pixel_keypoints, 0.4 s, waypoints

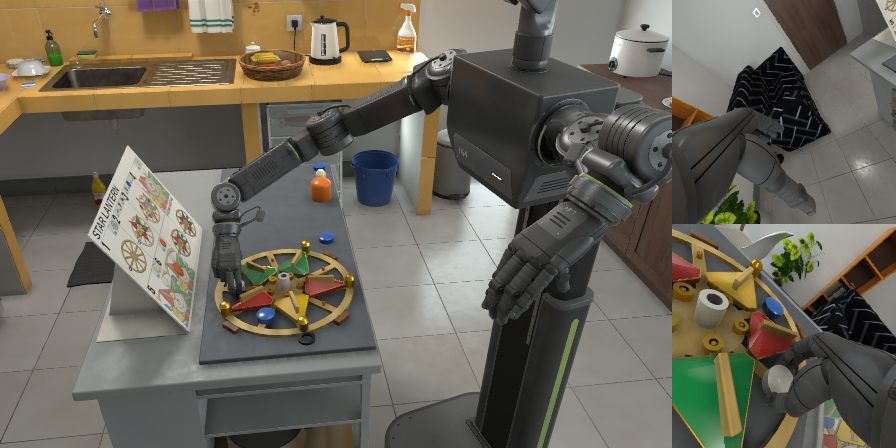R -231 141 1303, 0 85 52, 10 52 -85, 29, tips 13 17 104, 21 59 105, 6 60 104, -9 36 47, -19 35 43. L 218 80 641, 0 85 52, 93 -19 31, 81, tips 13 10 103, 18 -89 104, 3 -90 105, -11 -90 102, -24 -88 86. Base. Camera 830, 0 -85 -52

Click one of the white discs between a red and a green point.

R395525500400582496400596505t500505499i499498499m500497499r500499500l500500500 L707466500723588500650619500t500500500 B500500500
